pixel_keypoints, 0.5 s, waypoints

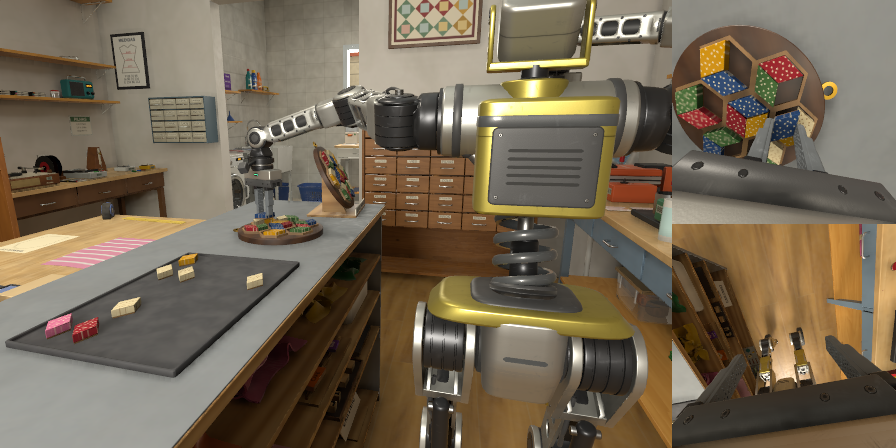R 515 -237 1018, 1 97 24, 96 6 -28, 110. L -208 -40 1226, 2 97 23, -77 -14 62, 29. Base. Camera 313, -1 -97 -24

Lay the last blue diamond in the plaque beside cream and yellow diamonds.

L426423502424483500433486505 B500500500
